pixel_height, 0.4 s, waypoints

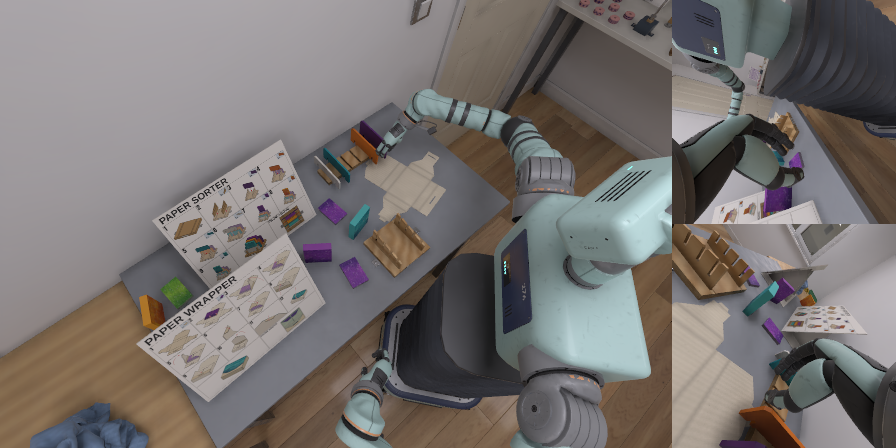R 176 985 779, -18 98 8, -77 -9 -63, 23, tips 13 21 105, 20 58 106, 5 57 105. L 89 915 90, -21 91 36, -71 11 -69, 26, tips 13 -20 104, 20 -58 106, 6 -59 105. Base. Camera 1107, 1 89 45, 100 -1 0

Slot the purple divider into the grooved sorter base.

R375128119523504518501t500499500i500500500m499500500 L370363192500500500501t500501500m500500500 B500500500
